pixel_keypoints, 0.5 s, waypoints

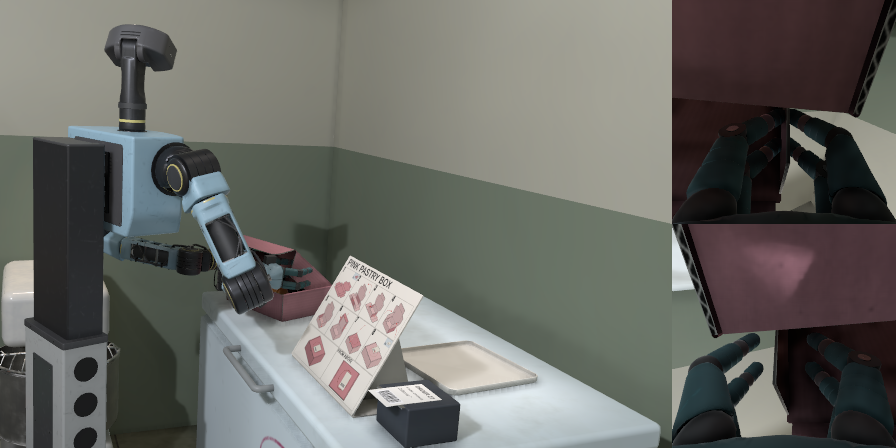R -99 134 2025, 77 0 63, -61 -28 74, 48, tips 18 -33 131, 19 32 131, -19 32 131, -19 -32 131. L -254 96 2186, 67 -3 74, -74 -6 67, 0, tips 18 9 130, 19 -5 130, -19 -8 131, -19 5 131. Base. Camera 612, 6 -98 -17

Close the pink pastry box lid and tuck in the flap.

R418575466461582472443571474t500500500i500500501m500500500r500500500 L382550500412546500416547500t500486493i500517490m500525485r500480488 B500500500
